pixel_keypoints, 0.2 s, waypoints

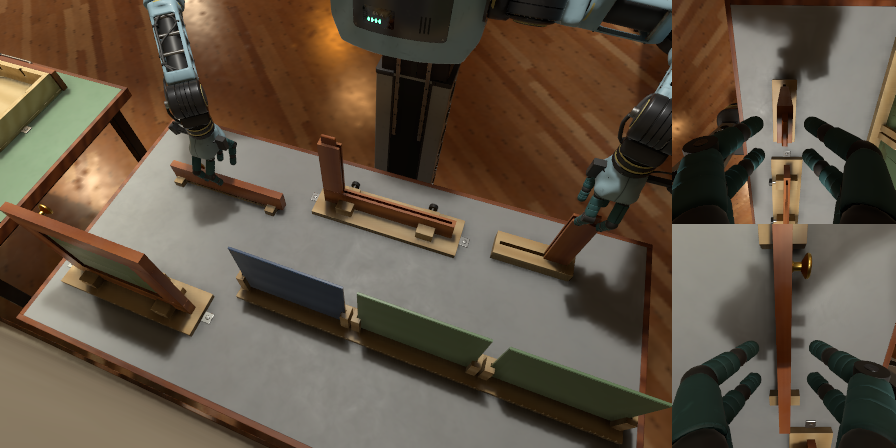R -284 -135 1051, 6 52 85, 38 -80 46, 48, tips 19 -32 131, 19 32 131, -19 32 131, -19 -32 131. L 467 -24 786, 6 51 86, -37 81 -46, 38, tips 19 27 131, 19 -28 131, -19 -28 131, -19 27 131. Base. Camera 910, -6 -52 -85

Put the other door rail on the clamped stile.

R368365500375434498391399502t500500500i500499501m500499501r500501501 L778435533746508532748476526t500495500i500505500m500505500r500496500
